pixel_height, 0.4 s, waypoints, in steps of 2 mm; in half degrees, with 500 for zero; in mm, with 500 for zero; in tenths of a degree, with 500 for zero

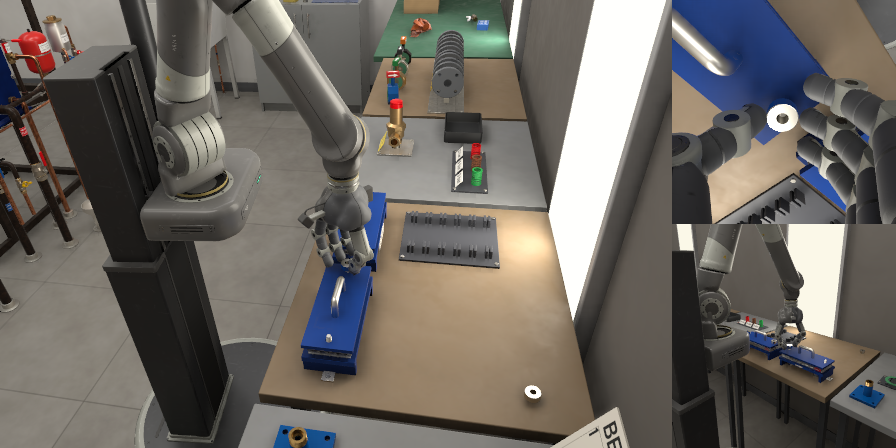R -15 693 857, 0 100 0, -56 0 83, 27, tips 0 -27 176, 30 24 178, 0 24 178, -30 24 178. Base. Camera 1647, -3 58 82, 100 5 0

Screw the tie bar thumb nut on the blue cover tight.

R347260474499491500481t500515495i500492498m500492497r500493498 B500500500
